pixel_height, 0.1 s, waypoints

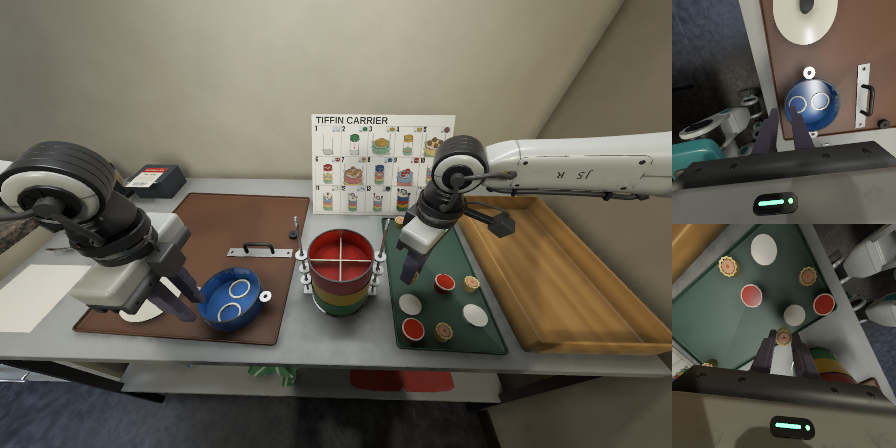R 162 415 268, 0 100 0, -71 0 -70, 29. L -254 380 176, 0 100 0, 6 0 100, 22. Base. Head 0 45. Camera 503, 0 71 71, 100 0 0

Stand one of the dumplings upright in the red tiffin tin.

R400271159500500500499 L190305123 B500500500 E501498
